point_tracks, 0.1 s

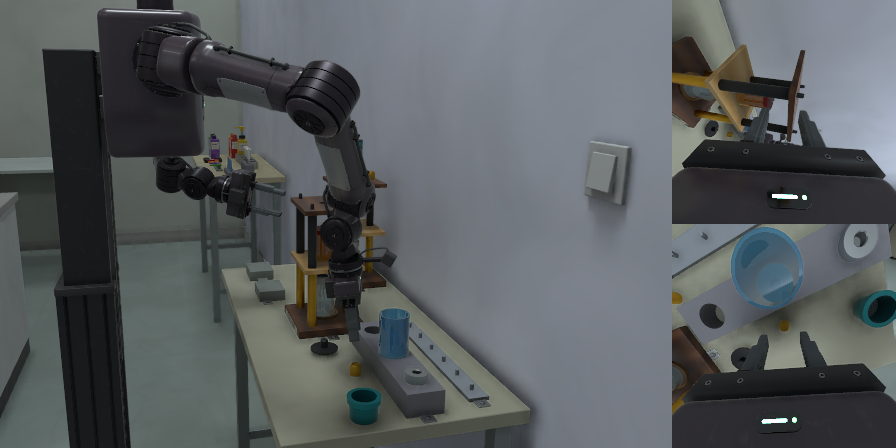R 37 214 1276, 13 97 22, -7 23 -97, 45. L -140 -51 1538, 96 24 -14, 20 -94 -26, 42. Base. Camera 602, 1 -97 -23
0: (346.1, 272.5, 1.249)
1: (354.2, 322.7, 1.307)
2: (352.8, 335.5, 1.244)
10: (231.1, 190.5, 1.555)
11: (279.6, 189.7, 1.530)
12: (275.1, 214.2, 1.546)
base: (0.000, 0.000, 0.000)

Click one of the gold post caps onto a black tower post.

0: (342.6, 286.4, 1.256)
1: (353.1, 334.9, 1.315)
2: (354.0, 348.3, 1.252)
10: (226.9, 182.0, 1.588)
11: (275.1, 191.2, 1.579)
12: (264.8, 214.1, 1.596)
